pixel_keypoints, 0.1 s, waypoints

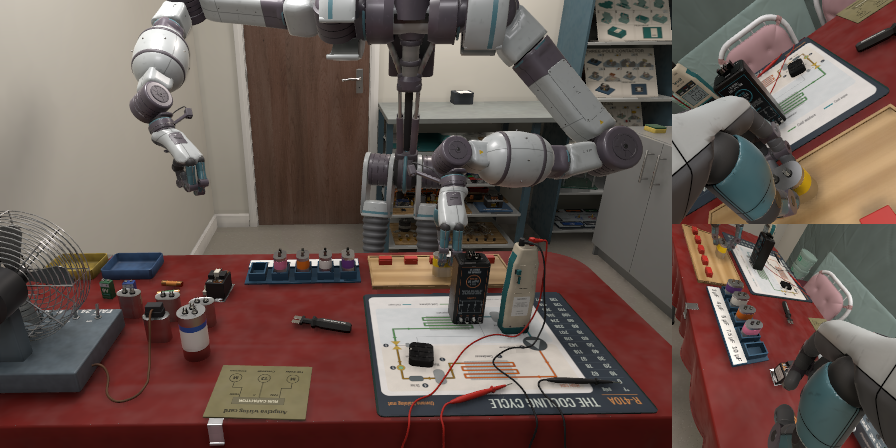R -374 -78 1224, 0 92 39, 70 27 -66, 10, tips 24 37 133, 26 80 136, 8 54 93. L 271 78 1170, 0 92 40, -1 -40 92, 25, tips 21 -34 153, 34 -79 155, 9 -80 154. Base. Camera 600, -1 -92 -39

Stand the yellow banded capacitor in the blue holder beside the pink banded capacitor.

R350386499352451502359457497t500500500i500500500m500500499 L616449464609515460612523472t504469490i498517495m500513495 B500500500
